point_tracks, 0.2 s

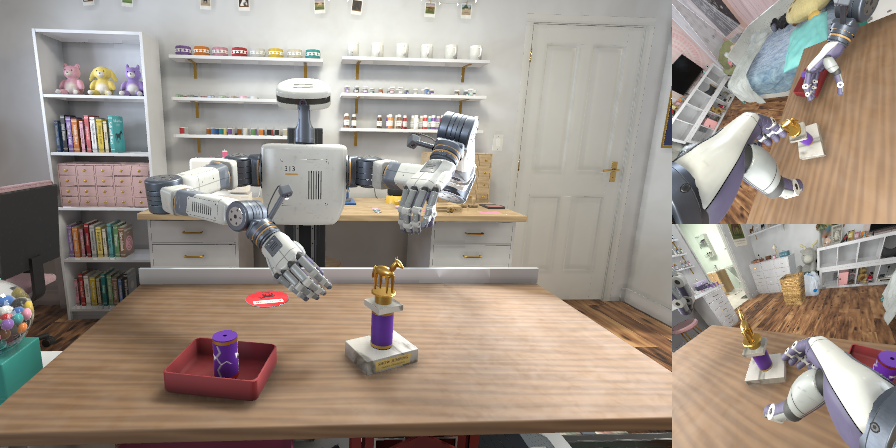R -32 115 875, 73 64 26, 16 21 -96, 74, tips 15 2 125, 21 91 126, 4 91 125, -12 91 121, -28 93 108. L 174 -1 869, -2 98 21, 71 -14 69, 70, tips 15 -4 124, 21 -89 126, 4 -89 126, -13 -89 122, -27 -88 109. Base. Camera 439, 2 -98 -21
0: (277.1, 242.1, 0.843)
1: (317.4, 270.2, 0.920)
2: (323.1, 285.1, 0.829)
3: (0.015, 0.002, 0.125)
4: (0.021, 0.091, 0.126)
5: (0.004, 0.091, 0.125)
6: (-0.012, 0.091, 0.121)
7: (-0.028, 0.093, 0.108)
10: (420.9, 165.6, 0.844)
11: (429.2, 219.9, 0.900)
12: (404.7, 225.7, 0.839)
13: (0.015, -0.004, 0.124)
14: (0.021, -0.089, 0.126)
15: (0.004, -0.089, 0.126)
16: (-0.013, -0.089, 0.122)
17: (-0.027, -0.088, 0.109)
base: (0.000, 0.000, 0.000)

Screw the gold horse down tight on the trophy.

done
